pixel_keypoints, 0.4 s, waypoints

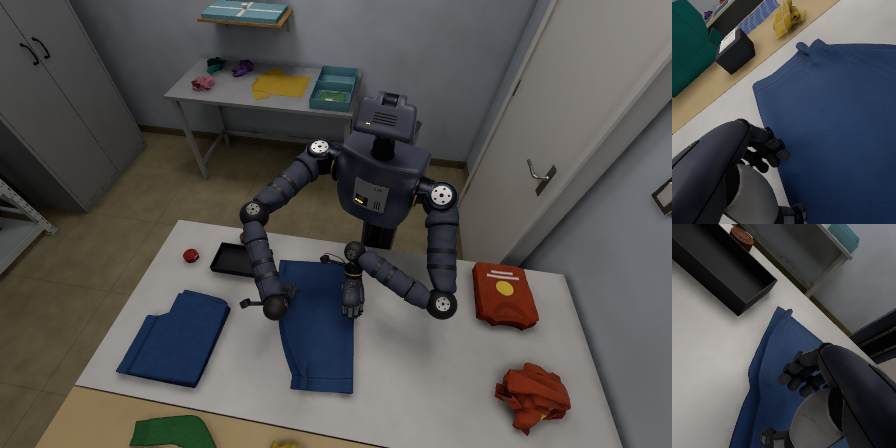R -188 285 1122, -1 63 78, 6 -78 63, 51, tips 15 14 124, 21 79 125, 4 80 126, -13 80 122, -28 81 109. L 40 296 1118, -2 63 78, 6 -77 63, 50, tips 15 -14 124, 21 -79 125, 4 -80 125, -13 -80 122, -28 -82 109. Base. Camera 1908, 2 -63 -78

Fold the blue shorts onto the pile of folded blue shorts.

R446597518448631520451608513t500500500i500500500m500500500r500500500l500500500 L511602518510610519510641513t500500500i500500500r500501500l500500500 B500500500
